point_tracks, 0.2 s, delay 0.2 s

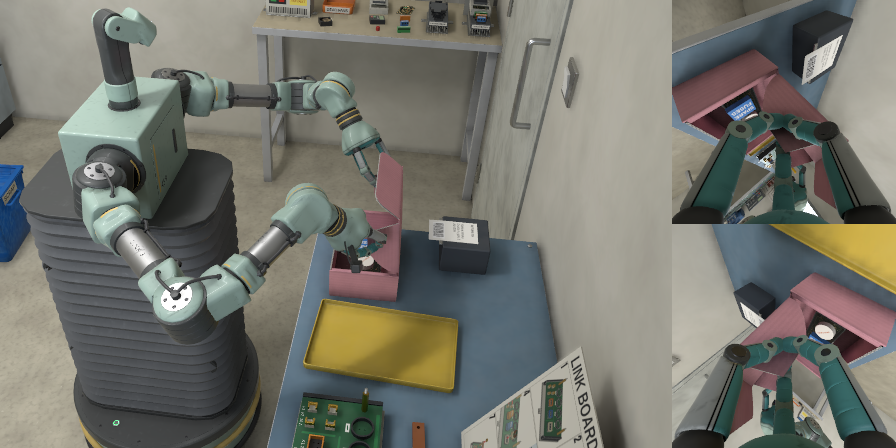R 81 40 1389, 55 29 78, -81 -1 58, 2, tips 0 -8 146, 6 1 145, -11 7 147. L 106 -99 1568, 45 89 1, 89 -45 1, 2, tips 0 5 147, 7 -4 146, -11 -8 147. Base. Camera 1055, 3 -78 -62
0: (342.2, 225.8, 1.296)
1: (378.1, 242.4, 1.383)
2: (369.0, 242.1, 1.396)
3: (0.000, -0.008, 0.146)
4: (0.006, 0.001, 0.145)
5: (-0.011, 0.007, 0.147)
10: (356.8, 135.5, 1.567)
11: (383.9, 178.8, 1.568)
12: (375.6, 183.0, 1.568)
13: (0.000, 0.005, 0.147)
14: (0.007, -0.004, 0.146)
15: (-0.011, -0.008, 0.147)
base: (0.000, 0.000, 0.000)

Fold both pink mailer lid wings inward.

0: (325.0, 240.2, 1.323)
1: (366.1, 248.5, 1.406)
2: (358.7, 248.7, 1.419)
3: (0.000, 0.000, 0.142)
4: (-0.004, -0.003, 0.139)
5: (0.002, -0.001, 0.139)
10: (342.1, 149.0, 1.594)
11: (372.8, 188.3, 1.580)
12: (365.7, 192.8, 1.580)
13: (0.000, -0.005, 0.142)
14: (-0.003, 0.003, 0.139)
15: (0.002, 0.001, 0.140)
